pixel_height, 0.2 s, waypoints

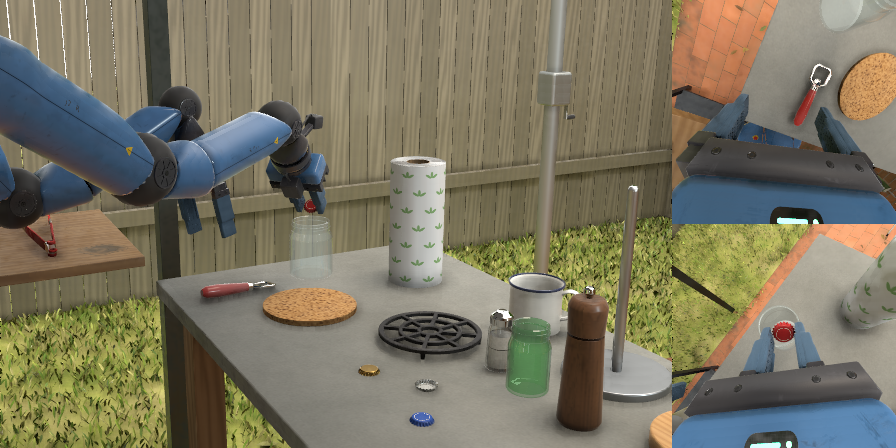R -46 379 1513, 21 75 62, 95 0 -32, 31. L -228 419 1489, 20 98 0, 70 -14 -70, 94. Camera 526, 0 27 96, 100 0 0

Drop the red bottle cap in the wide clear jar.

R308203140500498500491 L210227107
